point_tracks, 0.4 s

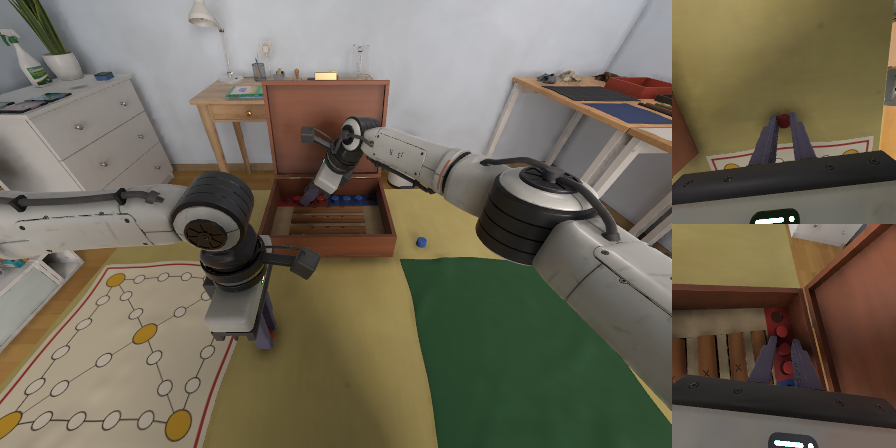R -77 -76 677, -48 35 81, 30 -80 52, 26. L -116 180 418, 0 74 67, 1 67 -74, 20. Base. Head 0 42. Camera 431, 0 -74 -67
0: (326.6, 171.9, 0.581)
1: (303.3, 201.3, 0.665)
2: (309.4, 188.5, 0.689)
10: (248.6, 290.7, 0.338)
11: (262.7, 344.2, 0.403)
12: (267.5, 320.1, 0.433)
base: (0.000, 0.000, 0.000)
head: (-0.001, 0.731)

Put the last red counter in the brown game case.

0: (326.6, 168.1, 0.570)
1: (302.8, 198.6, 0.654)
2: (309.1, 185.7, 0.679)
10: (248.6, 290.8, 0.338)
11: (264.0, 337.8, 0.411)
12: (266.4, 325.8, 0.426)
